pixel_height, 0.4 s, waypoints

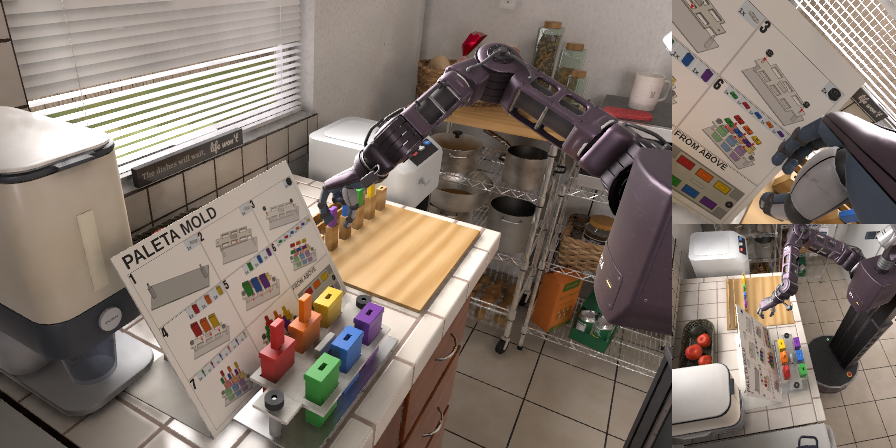R 19 458 852, -2 100 0, -86 -1 51, 25, tips 12 20 104, 20 58 105, 5 59 105, -8 34 56, -17 33 50. Base. Camera 643, 2 48 88, 100 -3 0

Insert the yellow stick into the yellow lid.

R355191174500499500501t500500500i500500500m500500500l500500500 B500500500
